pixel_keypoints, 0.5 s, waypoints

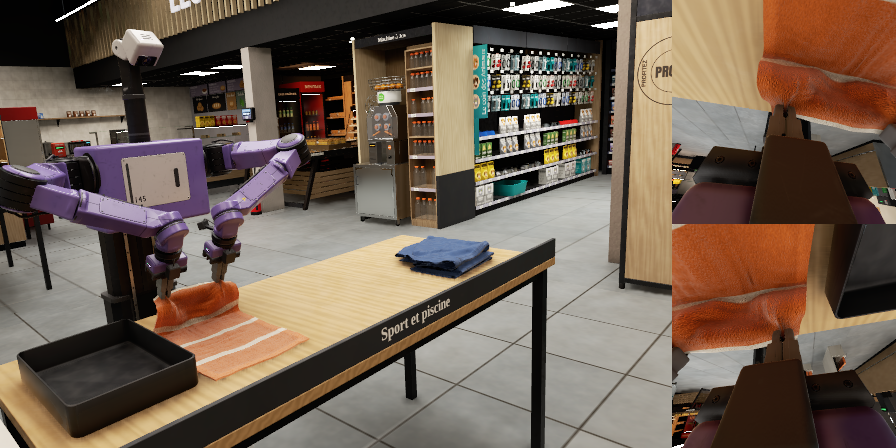R -467 185 1415, -24 83 50, -72 19 -67, 5. L -346 153 1528, -23 84 49, -72 19 -67, 5. Base. Camera 1361, -7 -98 -20

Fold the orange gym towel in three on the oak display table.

R345564466345611475333616471 L401541469387590473398586477 B500500500
